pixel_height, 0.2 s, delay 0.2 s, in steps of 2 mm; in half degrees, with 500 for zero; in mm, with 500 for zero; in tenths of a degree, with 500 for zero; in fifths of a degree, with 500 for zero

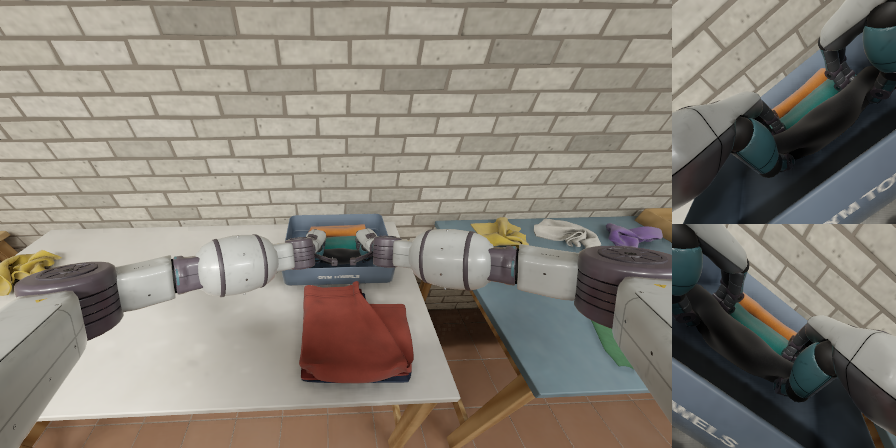R 104 667 667, -1 96 29, -17 -29 94, 21, tips 22 36 153, 30 77 154, 6 78 155. L -67 666 661, 0 96 29, -12 29 -95, 23, tips 21 -36 153, 29 -81 154, 6 -78 154. Base. Head 0 38. Camera 1502, 0 62 79, 100 0 0

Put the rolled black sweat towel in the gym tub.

R362252418494500500517t499495500i500509500m500507500 L318253418494500500515t500506500i500496500m500492500 B500500500
